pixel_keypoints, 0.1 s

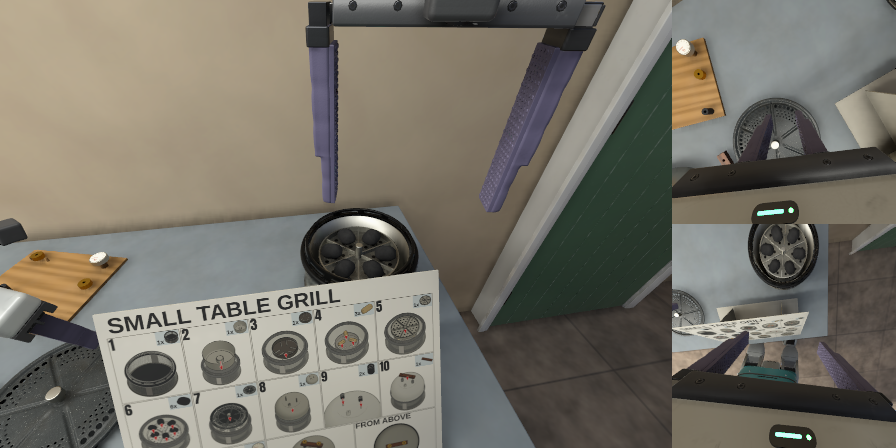R 65 -31 248, 0 77 63, 99 6 -8, 128. L -421 184 464, 6 57 82, 97 14 -18, 42. Base. Camera 552, 0 -77 -63

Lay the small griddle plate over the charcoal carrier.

R606195502489440501660453501 L171632501260672501229660501 B501500547
